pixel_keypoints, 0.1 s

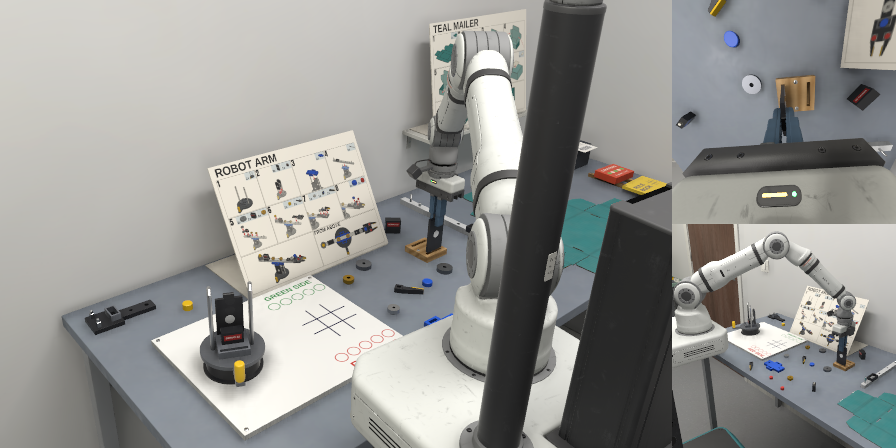R 243 -10 1633, -2 89 45, -65 -36 67, 6. Base. Camera 827, 2 -89 -45

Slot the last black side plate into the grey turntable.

R601402482600474484594471481 B500500500
